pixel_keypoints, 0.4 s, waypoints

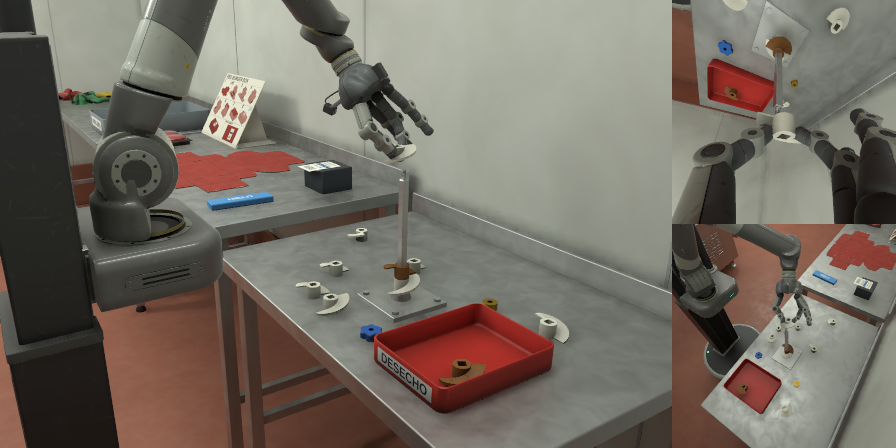R 119 -162 1259, 51 86 1, 54 -33 77, 26, tips 0 -26 175, 30 95 176, 0 23 178, -30 94 176. Camera 610, -1 -94 -33

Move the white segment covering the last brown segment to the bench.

R509334550534409555541403545t500515495i500500500m500476491r500500500
